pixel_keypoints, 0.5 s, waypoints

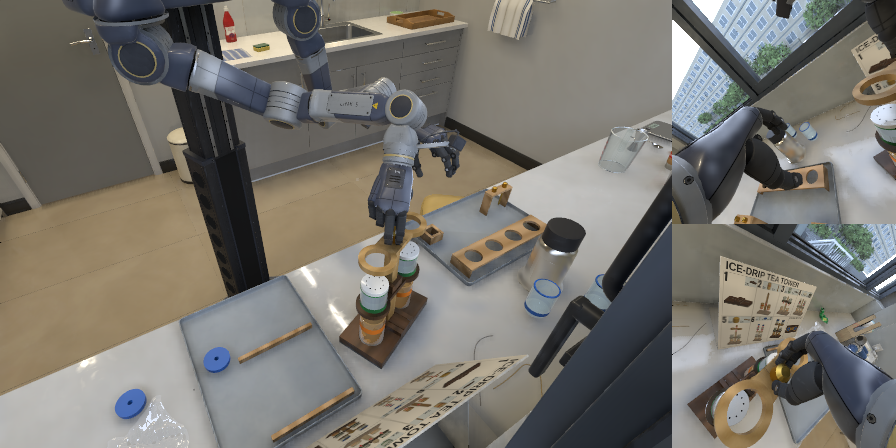R 120 18 750, 1 76 65, -27 62 -73, 22, tips 15 28 124, 24 64 126, 6 65 125, -10 43 56, -22 41 51. L 243 -129 911, 33 87 36, -67 -5 74, 72, tips 15 -3 125, 24 -90 125, 6 -90 125, -10 -40 66, -22 -39 59. Base. Camera 800, -1 -77 -64

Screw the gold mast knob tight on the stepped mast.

R564437498561507488554516507t502515496i499493498m499493497r500499500l500500500 L585350499580422502615419496t500501500i500500500m500500500r500500500l500500500
